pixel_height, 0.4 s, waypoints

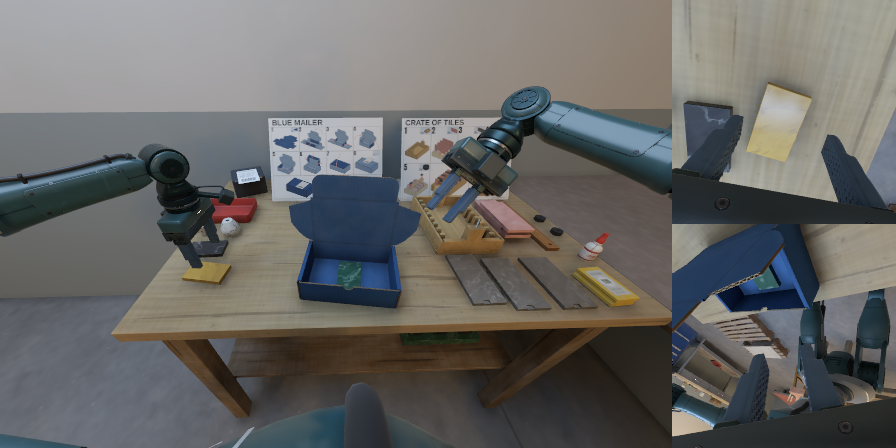R 200 234 353, -59 74 -32, 80 51 -31, 30. L -305 363 380, 0 100 -1, -2 -1 -100, 73. Base. Head 6 37. Camera 451, 0 60 80, 100 0 0

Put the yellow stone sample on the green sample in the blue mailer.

R441209217 L195248087501513500500 B500500500
